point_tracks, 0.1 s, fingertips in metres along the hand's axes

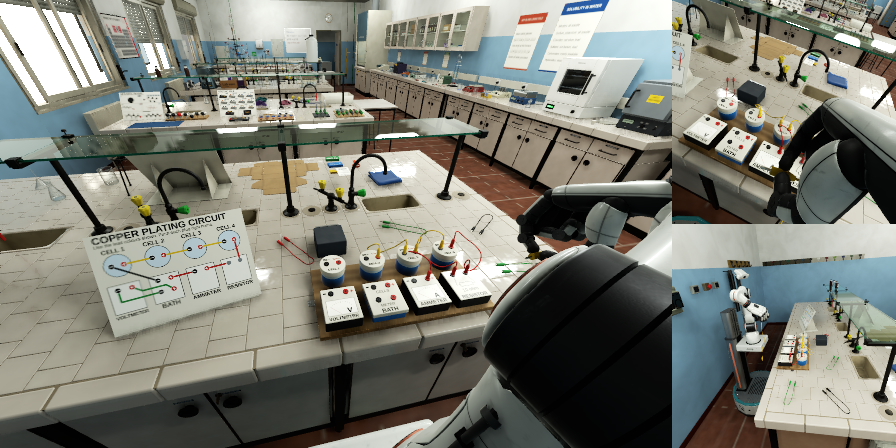R 380 62 476, -34 82 46, -25 -55 79, 0, tips 24 50 155, 26 76 157, 9 64 89, -14 61 80, -31 59 72. Base. Camera 1599, 0 -81 -58
0: (583.8, 201.2, 0.421)
1: (538.4, 258.7, 0.468)
2: (529.1, 251.9, 0.484)
3 thumb: (0.024, 0.050, 0.155)
4 index: (0.026, 0.076, 0.157)
5 middle: (0.009, 0.064, 0.089)
6 ring: (-0.014, 0.061, 0.080)
7 little: (-0.031, 0.059, 0.072)
base: (0.000, 0.000, 0.000)

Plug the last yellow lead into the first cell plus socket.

0: (583.9, 201.2, 0.421)
1: (538.5, 258.6, 0.468)
2: (529.2, 251.8, 0.484)
3 thumb: (0.024, 0.055, 0.153)
4 index: (0.027, 0.072, 0.155)
5 middle: (0.009, 0.064, 0.090)
7 little: (-0.030, 0.059, 0.073)
base: (-0.004, 0.061, 0.000)
